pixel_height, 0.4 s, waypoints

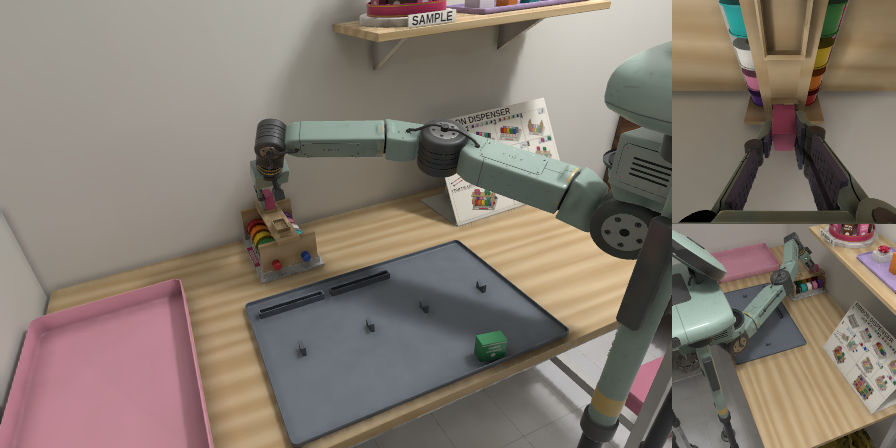R -218 518 1038, -22 82 53, -92 0 -39, 24. Base. Camera 668, -4 51 86, 100 7 0

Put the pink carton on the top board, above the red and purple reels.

R267197149500500500512 B500500500
